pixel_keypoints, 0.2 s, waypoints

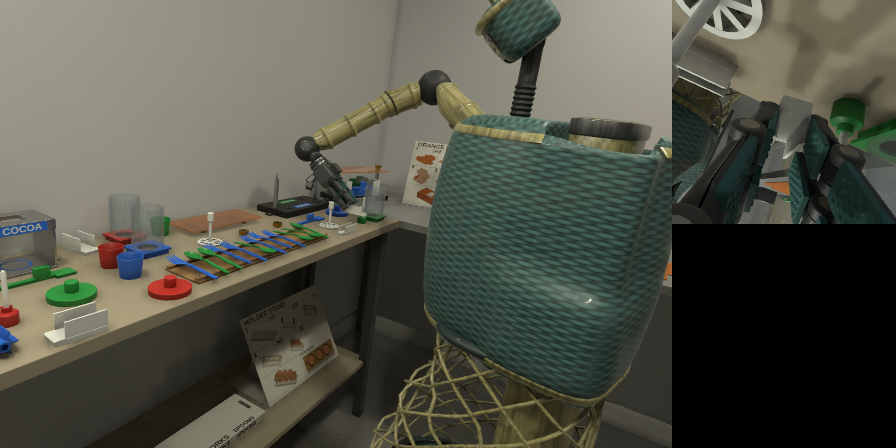R 39 -75 1517, 60 79 -10, 35 -14 93, 20. Base. Camera 404, 10 -96 -26

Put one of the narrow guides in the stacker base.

R488403511503447513503449501 B500500500
